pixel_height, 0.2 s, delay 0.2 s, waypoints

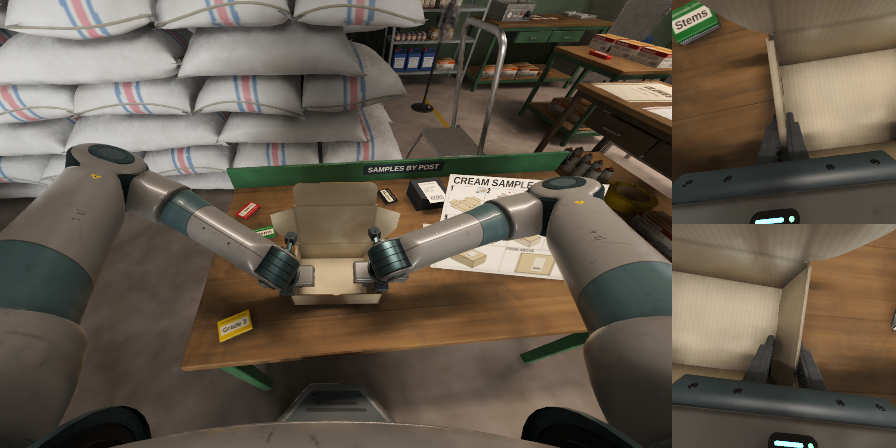R 109 648 332, 1 95 30, 100 -2 2, 34. L -120 653 328, -1 94 34, 100 0 2, 9. Base. Head 0 49. Camera 673, 0 75 66, 100 0 0

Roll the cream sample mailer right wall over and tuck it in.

R374282023505499502484 L296282021501500501498 B500500500 E499500
